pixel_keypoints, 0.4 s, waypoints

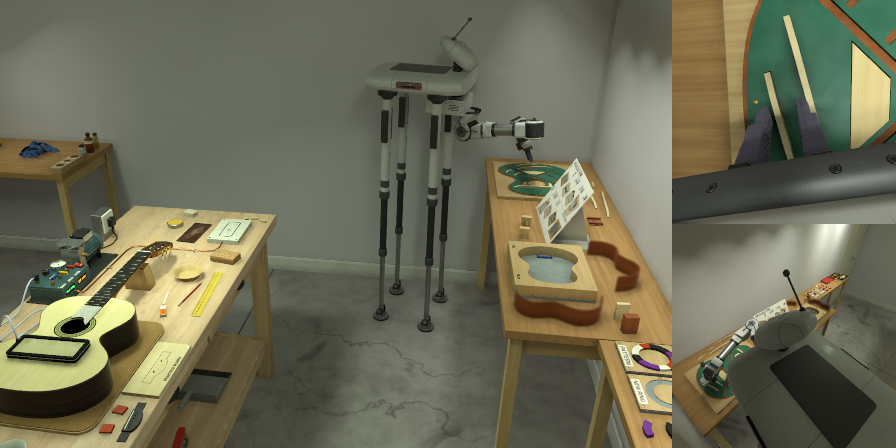R 1082 -364 3525, 43 81 40, 1 43 -90, 27. Base. Camera 1256, -1 -90 -43

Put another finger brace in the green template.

R704377487711404482710408483 B500500500
